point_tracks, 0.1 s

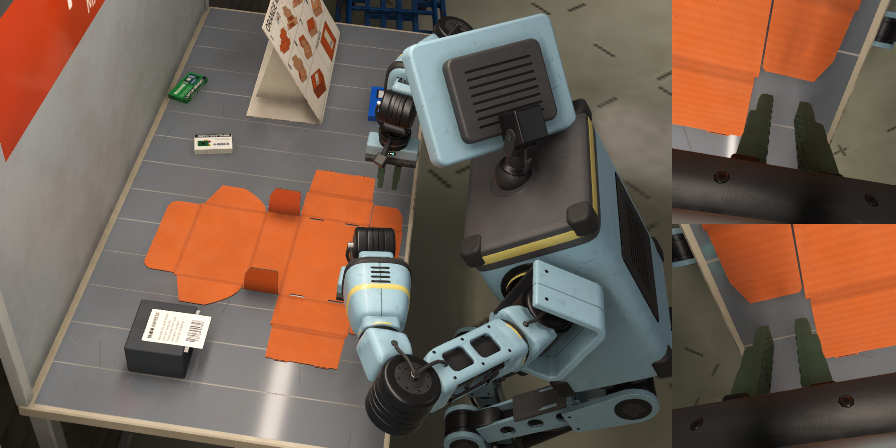R 116 -93 2019, -7 70 71, -99 -16 7, 20. L 54 186 1731, -6 70 71, 98 16 -7, 20. Base. Camera 2213, 6 -71 -70
0: (392.7, 140.7, 1.934)
1: (395.6, 182.9, 2.018)
2: (377.9, 180.2, 2.020)
10: (368.4, 278.5, 1.646)
11: (373.2, 320.9, 1.730)
12: (352.5, 317.4, 1.733)
base: (0.000, 0.000, 0.000)

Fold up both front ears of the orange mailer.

0: (392.2, 152.3, 1.957)
1: (395.1, 193.9, 2.040)
2: (377.8, 190.5, 2.044)
10: (367.4, 291.2, 1.665)
11: (372.2, 332.1, 1.750)
12: (351.6, 329.5, 1.752)
